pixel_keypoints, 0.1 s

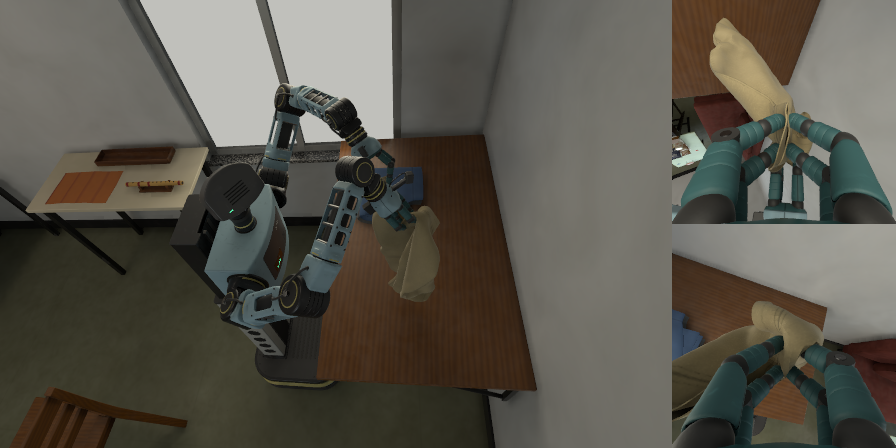R 182 -11 978, 64 48 60, 17 67 -72, 0, tips 20 -5 131, 19 11 132, -19 8 132, -19 -7 132. L 141 -121 1065, 58 79 22, 80 -49 -35, 0, tips 19 10 128, 19 -6 127, -19 -8 128, -19 8 128. Base. Camera 1326, -13 -57 -81

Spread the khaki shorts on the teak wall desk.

R543461506568491508571502502t499525484i500462474m500464474r500537473 L525366460554415472548420475t500483491i500525484m500527483r500474484 B500500500
